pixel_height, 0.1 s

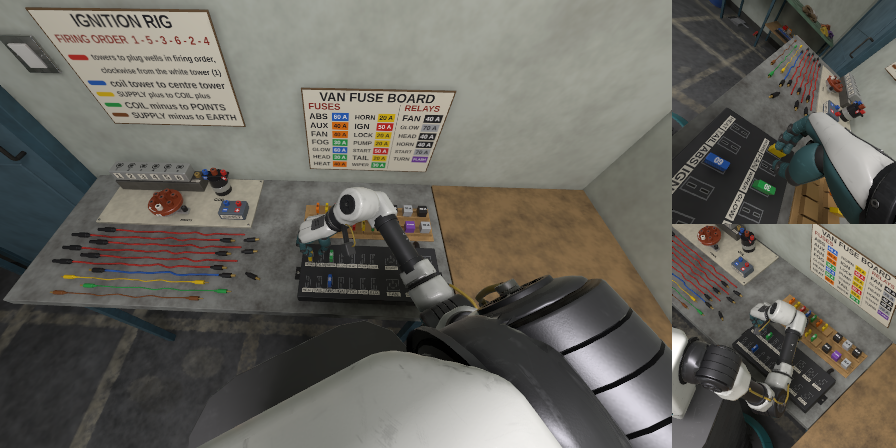R -60 650 361, -1 100 0, -100 -1 4, 15, tips 15 32 124, 24 61 126, 7 63 126, -10 40 66, -22 39 60. Base. Head -25 55. Camera 720, 0 82 57, 100 0 0

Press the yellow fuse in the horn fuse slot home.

R318242084500500499506t500500500i501508502m500503502r500500500l500500500 B500500500
